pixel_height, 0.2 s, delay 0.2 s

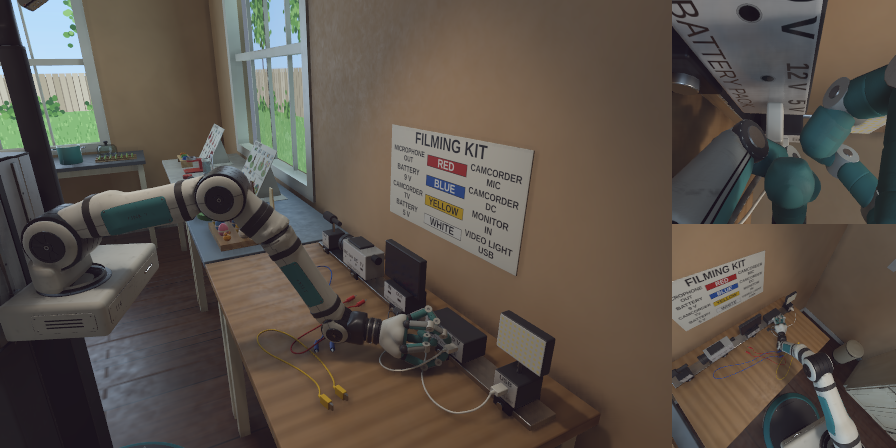R 237 586 794, 97 7 -25, -16 -58 -80, 29, tips 0 22 112, 26 -8 108, 10 20 142, 15 -18 83, -21 -5 141. Base. Camera 649, -1 34 94, 100 2 0

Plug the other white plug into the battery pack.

R444345059500500500501t500506489i500500500m500496504r497500510l509501502 B500500500
